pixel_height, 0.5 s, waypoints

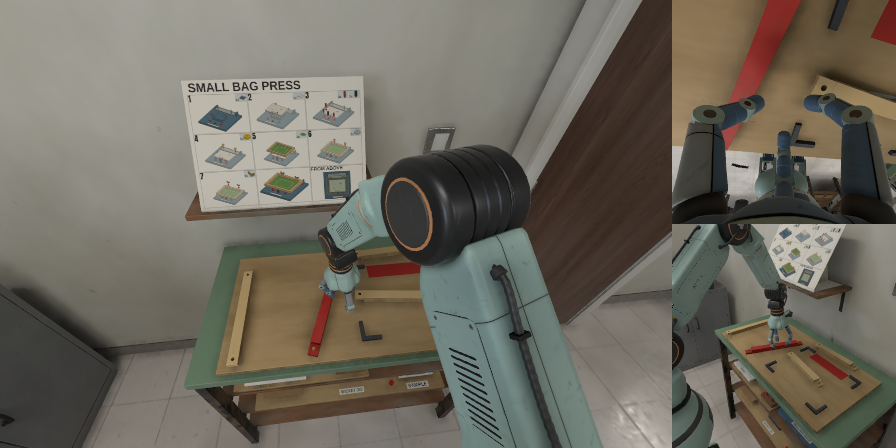R 22 657 433, 6 100 6, 98 -5 -20, 52, tips 0 -34 147, 30 17 146, -30 17 146. Base. Camera 741, 0 66 75, 100 0 0

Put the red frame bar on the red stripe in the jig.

R328296071509501504501t500500500i500500501m500500501 B500500500
